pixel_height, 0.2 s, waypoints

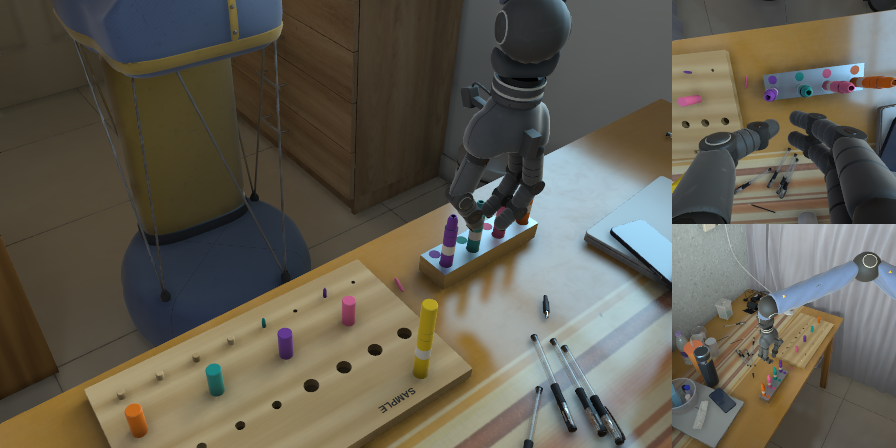R 206 542 678, -3 100 2, 90 2 44, 12, tips 0 -18 177, 15 16 178, -15 16 178. Base. Camera 686, 0 64 77, 100 0 0

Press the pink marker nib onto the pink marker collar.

R480220138499519500501t500501500i500500500m500501500 B500500500
